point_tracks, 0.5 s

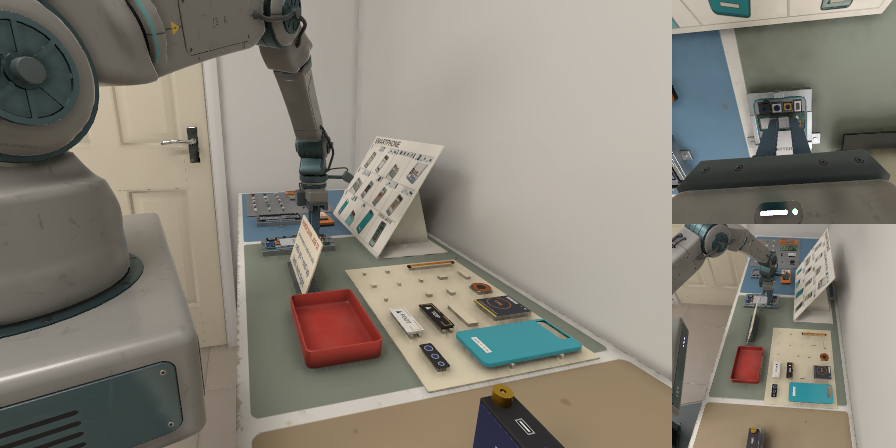R -57 23 913, -1 96 30, 26 29 -92, 18. Base. Camera 323, 1 -96 -29
0: (312.7, 186.1, 0.877)
1: (311.6, 229.6, 0.930)
2: (314.6, 234.2, 0.896)
base: (0.000, 0.000, 0.000)

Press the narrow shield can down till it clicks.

0: (312.9, 187.8, 0.879)
1: (312.5, 232.2, 0.923)
2: (314.1, 234.6, 0.905)
